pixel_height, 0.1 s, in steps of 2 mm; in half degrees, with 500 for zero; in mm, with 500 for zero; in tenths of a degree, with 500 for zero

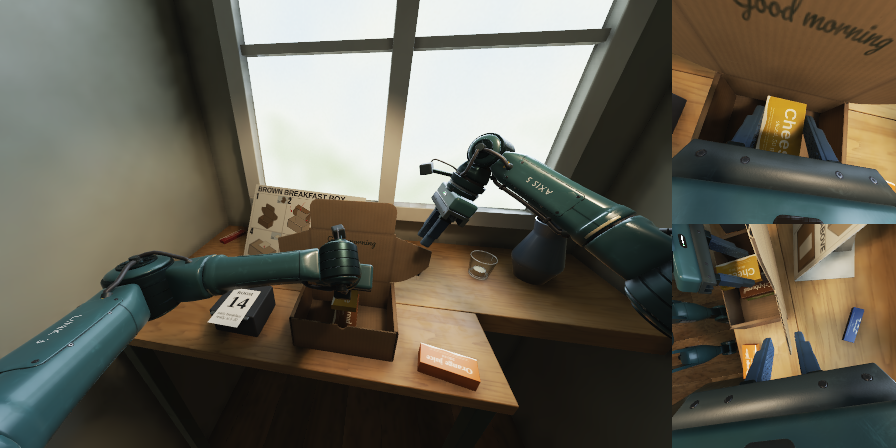R 209 267 450, -39 92 7, 17 0 99, 30. L 28 379 417, 11 77 63, 99 -1 -16, 54. Base. Camera 1430, 0 46 89, 100 0 0

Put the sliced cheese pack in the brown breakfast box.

L346285520500500500492 B500500500
